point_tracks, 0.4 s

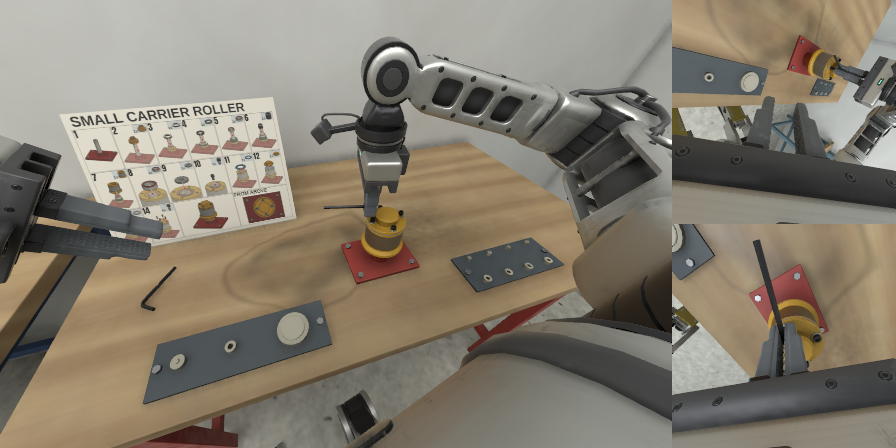R 62 -29 409, 0 72 70, -2 -70 72, 4. L -211 16 243, 63 28 73, 63 -73 -26, 23. Base. Camera 422, 0 -72 -70
0: (377.4, 143.6, 0.326)
1: (369.6, 211.3, 0.401)
2: (367.9, 202.7, 0.418)
10: (-75.8, 198.7, 0.156)
11: (149.1, 223.9, 0.238)
12: (133.4, 251.8, 0.249)
base: (0.000, 0.000, 0.000)

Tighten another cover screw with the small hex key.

0: (379.1, 142.2, 0.331)
1: (366.0, 206.8, 0.411)
2: (374.1, 202.8, 0.419)
10: (-75.1, 199.2, 0.156)
11: (149.4, 224.2, 0.238)
12: (133.6, 252.0, 0.249)
